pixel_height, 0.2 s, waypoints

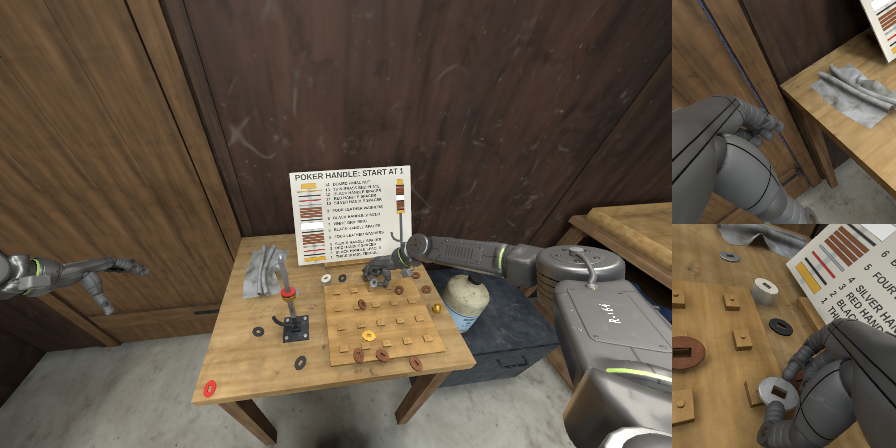R 121 594 442, -17 96 -22, -81 -2 58, 13, tips 14 21 91, 14 54 92, 5 37 56, -9 35 51, -18 34 46. L -458 419 296, 34 94 -2, -5 0 -100, 81, tips 13 10 103, 18 -89 104, 3 -90 105, -11 -90 102, -24 -88 86. Base. Camera 621, 0 62 78, 100 0 0

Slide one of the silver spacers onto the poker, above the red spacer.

R370285023496500502497t499501499i500496498m500500500r500500500l500500500 L127288202 B500500500
